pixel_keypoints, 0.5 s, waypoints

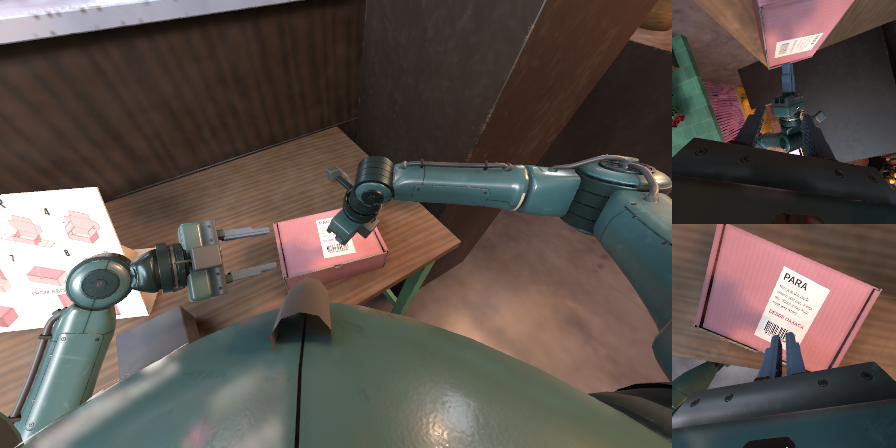R 17 28 596, -22 46 86, 62 -61 49, 7. L -122 43 448, 81 -13 57, -24 -96 13, 50. Base. Head -5 52. Camera 1387, 0 -62 -79

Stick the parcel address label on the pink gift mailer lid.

R569453353533520359551487401 L349558499424506499432566499 B500500500
